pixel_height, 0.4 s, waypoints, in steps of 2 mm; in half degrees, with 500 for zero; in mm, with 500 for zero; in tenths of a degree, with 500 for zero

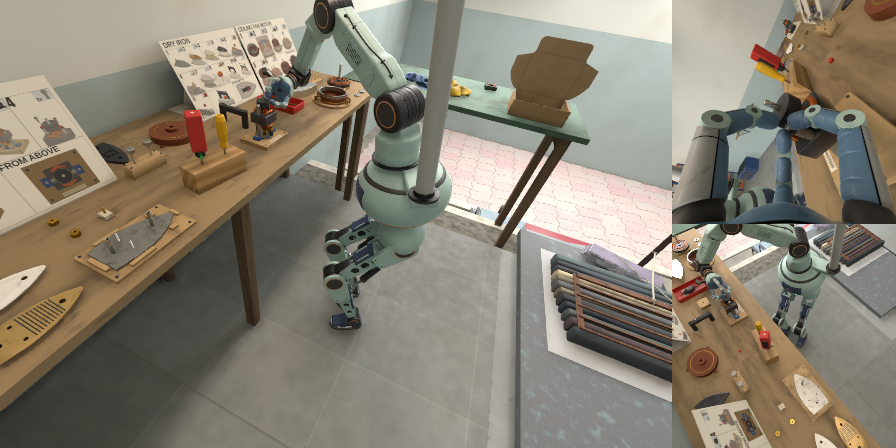R -207 445 1162, -39 13 -91, 4 99 12, 12, tips 0 -15 133, 12 6 132, -12 7 132. Base. Camera 1412, 7 66 75, 99 -10 0

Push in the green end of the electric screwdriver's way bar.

R267097485500500500501t500501500i500501500m501500500 B500500500
